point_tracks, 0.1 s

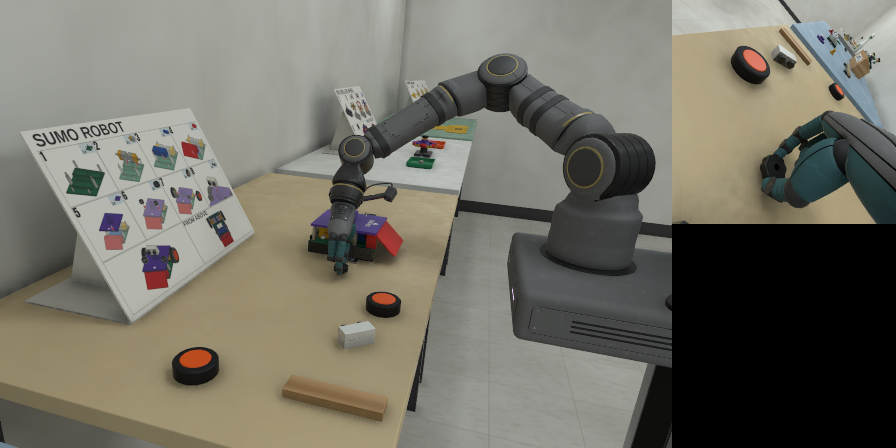R 8 78 903, -6 95 32, -32 28 -91, 10, tips 12 22 104, 17 54 105, 5 37 58. Base. Camera 378, 5 -95 -32
0: (343.0, 202.7, 0.865)
1: (341.6, 262.0, 0.917)
2: (336.5, 267.9, 0.889)
3: (0.012, 0.022, 0.104)
4: (0.017, 0.054, 0.105)
5: (0.005, 0.037, 0.058)
base: (0.000, 0.000, 0.000)

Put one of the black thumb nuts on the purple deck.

0: (353.0, 188.3, 0.853)
1: (340.4, 249.5, 0.898)
2: (337.2, 252.6, 0.879)
3: (0.016, 0.046, 0.095)
4: (0.017, 0.031, 0.095)
5: (0.005, 0.037, 0.056)
